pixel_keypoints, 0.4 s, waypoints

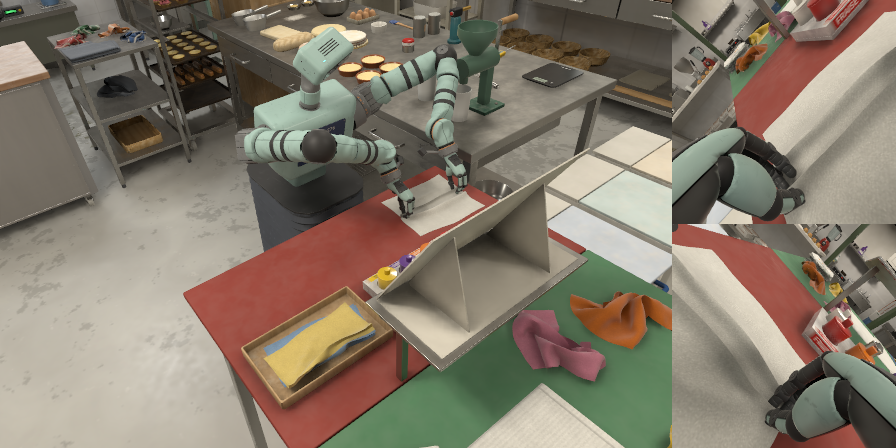R 219 -35 1587, 7 78 62, 59 47 -66, 0, tips 13 34 104, 18 45 105, 3 47 104. L 397 -120 1672, 7 78 62, -59 -47 66, 9, tips 13 -30 104, 18 -55 106, 4 -48 105. Base. Camera 1828, -7 -78 -62

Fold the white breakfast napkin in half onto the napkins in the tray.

R568436500566482498569483502t501509497i499494498m500497499 L620400501615443499619448503t501491497i500509498m500503499 B500501500
